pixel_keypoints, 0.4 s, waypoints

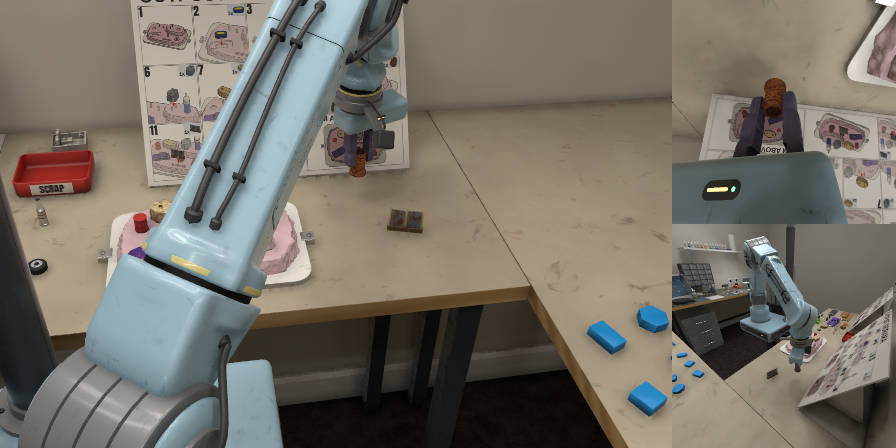R 26 -100 1029, -5 77 63, -83 31 -45, 21. Camera 631, 4 -79 -61

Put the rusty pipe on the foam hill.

R493346335482439367461453364
